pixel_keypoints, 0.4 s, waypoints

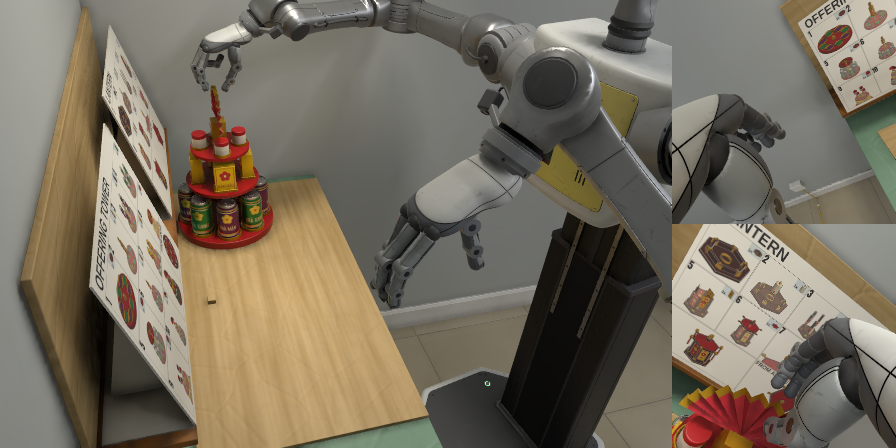R -279 -323 1363, -23 82 52, -94 -5 -34, 28, tips 15 28 134, 26 73 136, 7 72 135, -11 44 71. L 107 52 674, -3 81 59, 90 -23 37, 104, tips 9 10 133, 25 -112 135, 7 -113 135, -11 -113 131. Base. Camera 948, 4 -81 -59

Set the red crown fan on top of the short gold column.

R410190495413270495392266495t500499500i500500500m500499500r500500500 L606433500635546500545588500 B500500500
